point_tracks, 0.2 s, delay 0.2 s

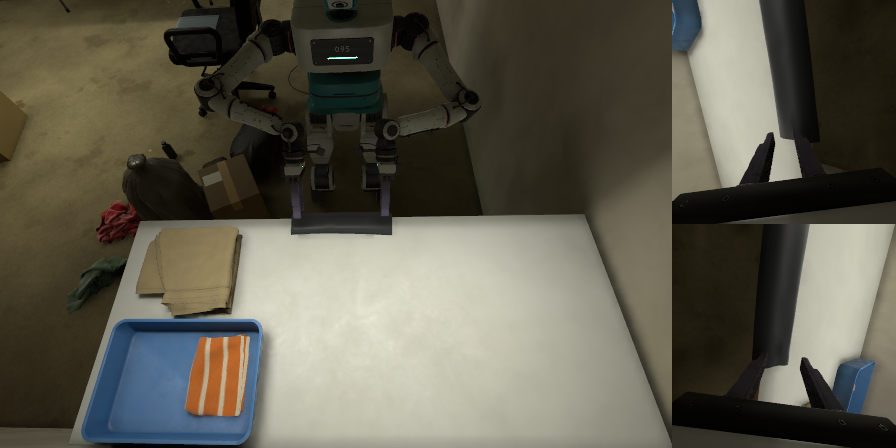R -125 -43 1160, 4 93 37, -4 37 -93, 60. L 160 -46 1144, 3 93 37, 4 -37 93, 34. Base. Camera 1869, -5 -48 -88
0: (294.9, 175.0, 1.115)
1: (299.3, 206.2, 1.197)
2: (295.9, 214.3, 1.123)
10: (384.5, 173.3, 1.100)
11: (382.7, 206.3, 1.169)
12: (384.2, 211.8, 1.119)
base: (0.000, 0.000, 0.000)

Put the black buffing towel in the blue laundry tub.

0: (295.9, 169.8, 1.141)
1: (300.6, 200.9, 1.232)
2: (295.7, 209.7, 1.124)
10: (383.7, 167.7, 1.124)
11: (381.6, 199.3, 1.215)
12: (384.5, 208.0, 1.110)
